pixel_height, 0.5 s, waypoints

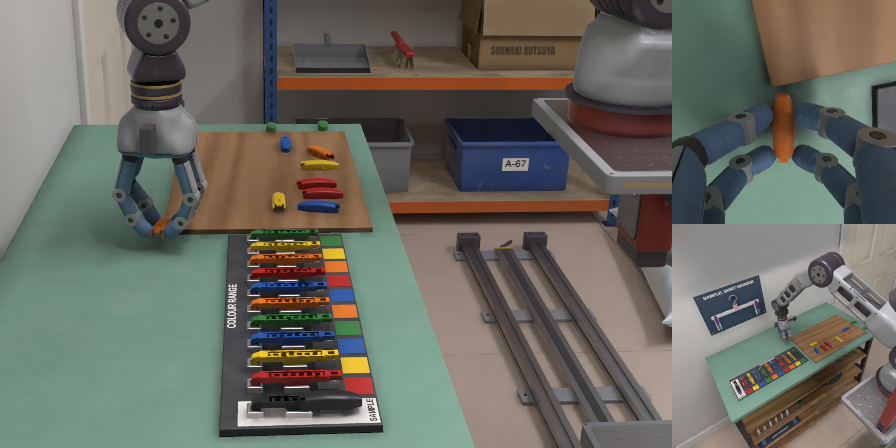R -205 476 1154, 0 100 0, 99 0 -10, 14, tips 18 -15 146, 18 15 146, -18 14 147, -18 -15 146. Base. Camera 511, 1 38 92, 100 -2 0

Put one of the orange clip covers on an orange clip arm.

R166207054500512500486t500504499i500494498m500494498r500506499 B500500500
